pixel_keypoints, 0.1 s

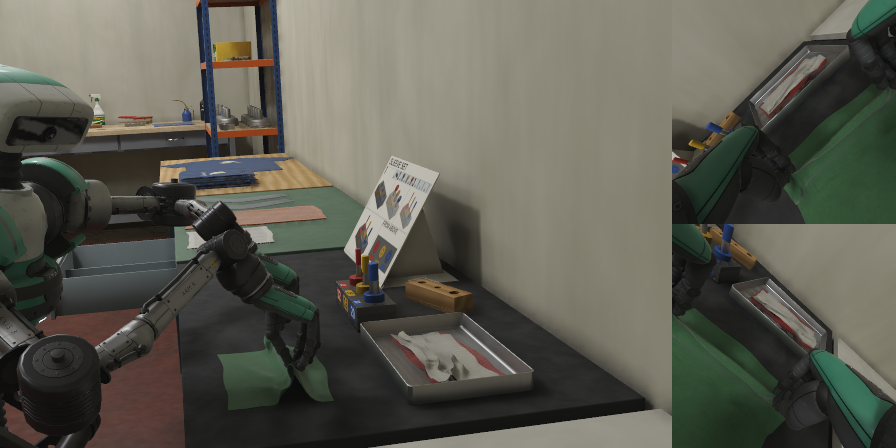R -64 217 1339, 7 98 20, 95 -12 27, 0, tips 16 35 123, 21 48 125, 4 47 125, -12 47 122, -27 49 110. L -102 182 1530, 7 98 19, -100 8 -4, 0, tips 14 -43 120, 21 -46 124, 3 -45 124, -13 -47 121, -27 -49 110. Base. Camera 526, -5 -98 -19

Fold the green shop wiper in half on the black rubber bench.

R450610501t504534483i496478488m501489494r500501500l500501500 L436566502t506475486i497520489m502509495r500499500l500500500 B500500500
